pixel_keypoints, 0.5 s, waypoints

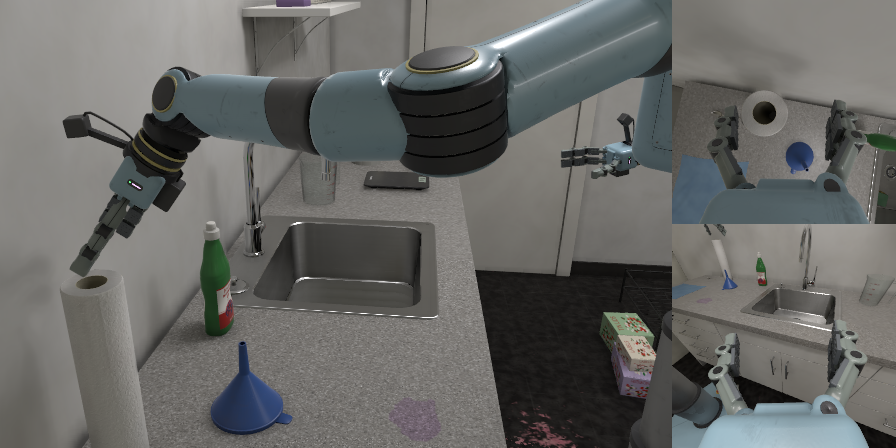R 585 -139 1443, -96 23 -15, -23 -39 89, 104. L -303 32 750, -59 74 31, -1 -39 92, 104. Camera 1537, -1 -93 -37

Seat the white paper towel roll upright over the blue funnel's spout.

R781398500 L292432470257517465227582460
